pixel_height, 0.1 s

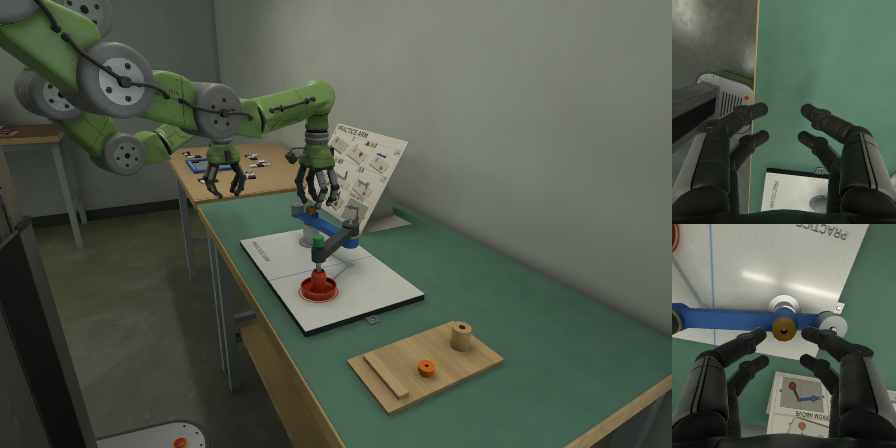R -45 326 965, 0 100 0, -67 0 74, 38, tips 18 -27 147, 18 27 146, -18 27 146, -18 -27 146. L -331 362 1135, -1 100 0, 81 1 58, 36, tips 18 26 146, 18 -26 146, -18 -26 147, -18 26 147. Base. Camera 461, 1 38 93, 100 -2 0

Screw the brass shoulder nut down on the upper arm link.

R312198135500440500501t500500500i500500500m500500500r500500500 L225191099500500500500t500499500i500500500m500500500r500500500 B500500500
